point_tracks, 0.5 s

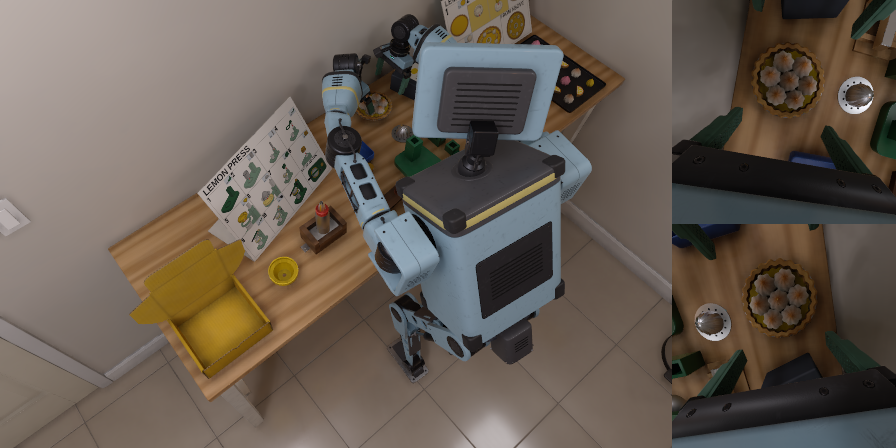R 190 -503 1819, -15 59 79, -63 -67 38, 110. L 81 -426 1781, 24 30 92, 63 67 -38, 110. Base. Camera 1451, -1 -49 -87
0: (397.4, 50.9, 1.725)
1: (401.6, 90.7, 1.794)
2: (376.7, 69.8, 1.844)
10: (351.2, 80.3, 1.670)
11: (371.1, 110.7, 1.756)
12: (346.5, 88.8, 1.806)
base: (0.000, 0.000, 0.000)

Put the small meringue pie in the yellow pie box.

0: (396.2, 55.1, 1.741)
1: (400.3, 94.4, 1.811)
2: (375.8, 73.5, 1.861)
10: (351.5, 83.9, 1.687)
11: (371.1, 113.9, 1.772)
12: (346.8, 92.0, 1.822)
